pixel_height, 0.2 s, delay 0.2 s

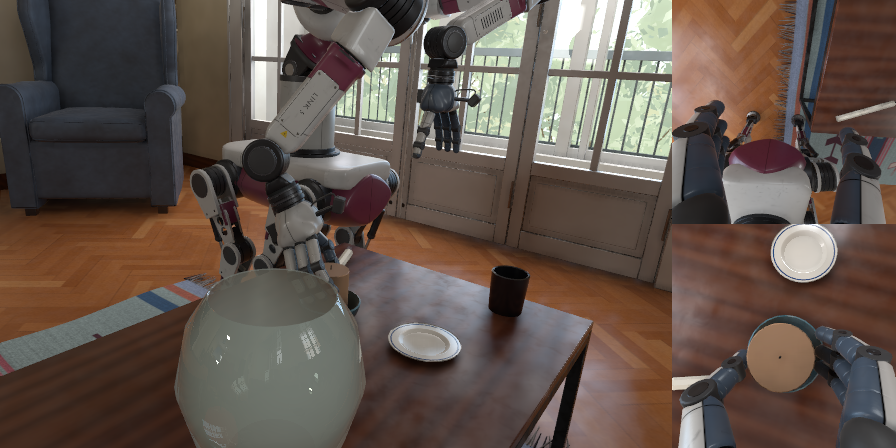R 3 359 790, 48 87 -14, -28 0 -96, 73, tips 0 -47 145, 23 43 146, 0 44 147, -23 44 147. L 238 177 1163, 0 100 0, -63 0 -78, 126, tips 0 76 145, 23 -74 147, 0 -74 147, -23 -74 147. Camera 424, 1 31 95, 100 -5 0

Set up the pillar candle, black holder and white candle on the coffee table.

R324253113500500500503t500499500i500503500m500503500r500502500
